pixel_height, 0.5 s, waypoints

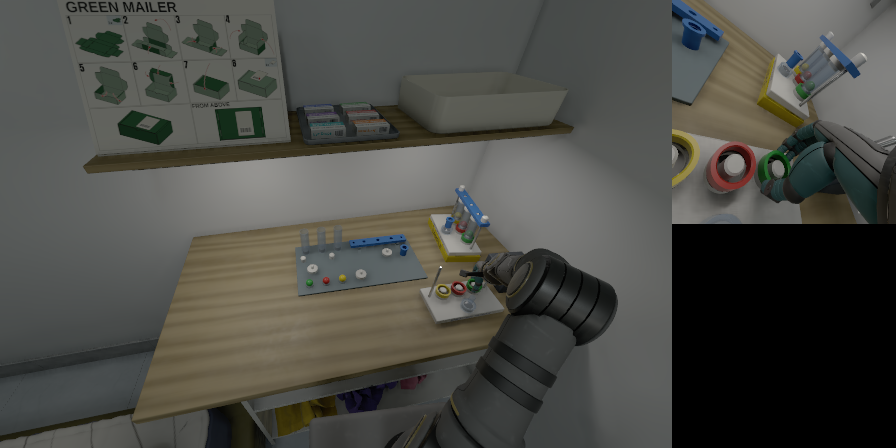R 435 663 502, 0 100 0, 41 0 91, 37, tips 13 14 104, 18 63 105, 3 63 105. Base. Camera 710, 0 64 77, 100 0 0

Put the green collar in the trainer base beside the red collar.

R474281054500500500506t500497500i500503500m500503500 B500500500
